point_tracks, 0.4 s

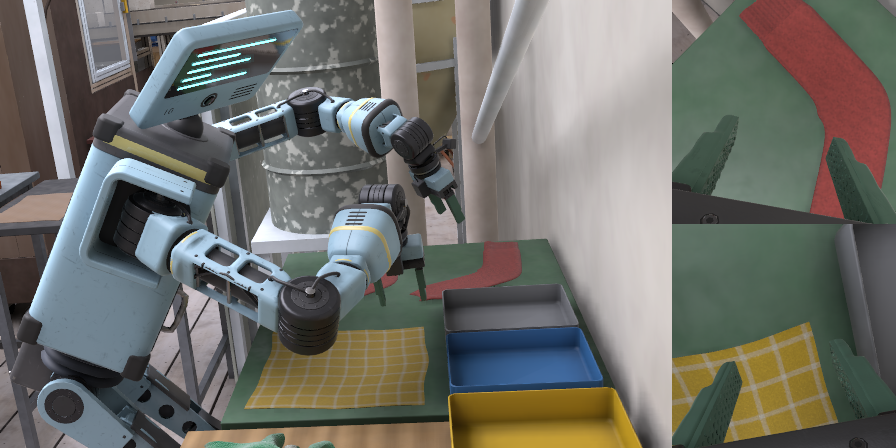R 129 139 1659, 21 85 48, 97 -15 -16, 68. L 258 -26 1949, 45 76 46, 43 27 -86, 68. Base. Camera 720, -9 -95 -30
0: (390.3, 242.7, 1.601)
1: (379.2, 298.0, 1.666)
2: (424.2, 291.7, 1.652)
10: (427.4, 169.5, 1.893)
11: (459.4, 216.5, 1.911)
12: (438.4, 206.4, 1.987)
base: (0.000, 0.000, 0.000)

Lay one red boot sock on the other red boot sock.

0: (407.2, 225.4, 1.715)
1: (392.5, 283.3, 1.754)
2: (431.9, 274.8, 1.768)
10: (443.8, 182.9, 1.957)
11: (477.9, 223.7, 1.983)
12: (456.2, 215.4, 2.052)
